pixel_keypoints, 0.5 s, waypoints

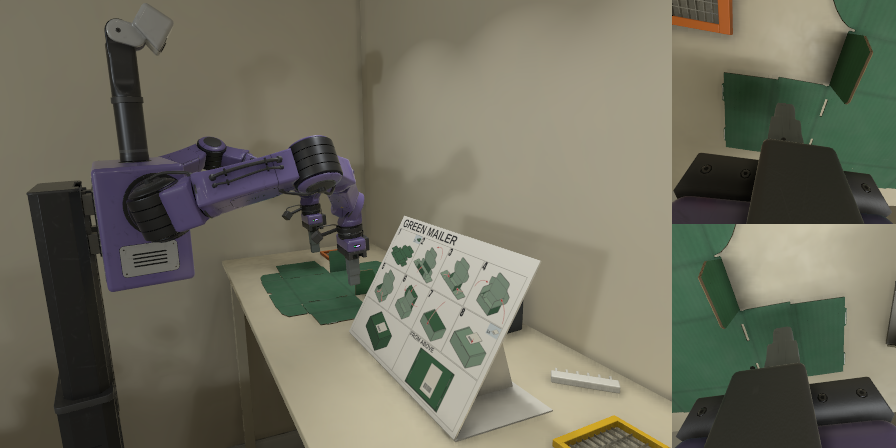R 48 149 1243, 9 96 25, 32 21 -92, 0. L -71 83 1580, 10 97 20, 32 16 -93, 0. Base. Camera 476, -4 -98 -21

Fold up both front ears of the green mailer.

R472541454474607451475610450 L438497494441549494440547494 B500500500
